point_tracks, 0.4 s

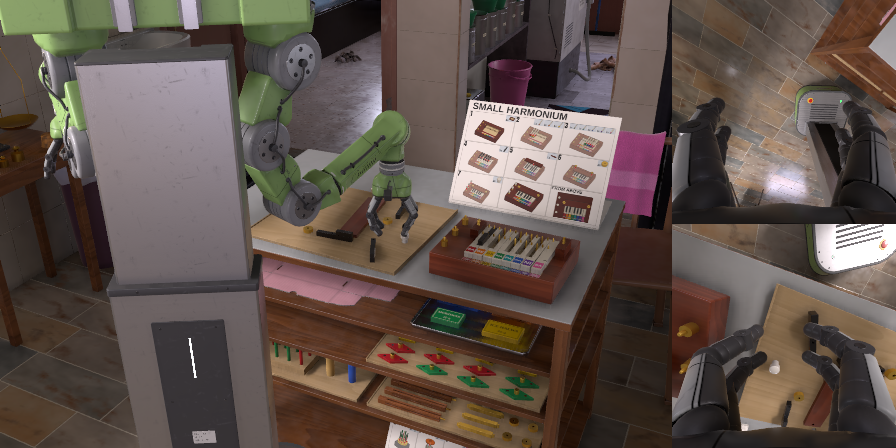R 138 10 1826, 4 90 44, -99 -3 16, 44, tips 18 -30 146, 18 30 146, -18 30 146, -18 -29 146. L -643 -134 1876, 3 89 45, 100 -4 0, 126, tips 18 74 147, 18 -74 147, -18 -74 147, -18 74 147. Base. Camera 1715, -4 -89 -45
0: (391.0, 181.6, 1.773)
1: (404.5, 227.4, 1.821)
2: (378.5, 226.5, 1.831)
3: (0.018, -0.030, 0.146)
4: (0.018, 0.030, 0.146)
5: (-0.018, 0.030, 0.146)
6: (-0.018, -0.029, 0.146)
10: (69.1, 123.8, 1.822)
11: (107.5, 168.3, 1.876)
12: (49.1, 170.6, 1.875)
13: (0.018, 0.074, 0.147)
14: (0.018, -0.074, 0.147)
15: (-0.018, -0.074, 0.147)
16: (-0.018, 0.074, 0.147)
base: (0.000, 0.000, 0.000)

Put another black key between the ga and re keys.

0: (370.1, 192.4, 1.794)
1: (383.6, 236.6, 1.846)
2: (357.8, 236.5, 1.851)
10: (68.8, 123.9, 1.821)
11: (107.3, 168.3, 1.876)
12: (49.0, 170.6, 1.875)
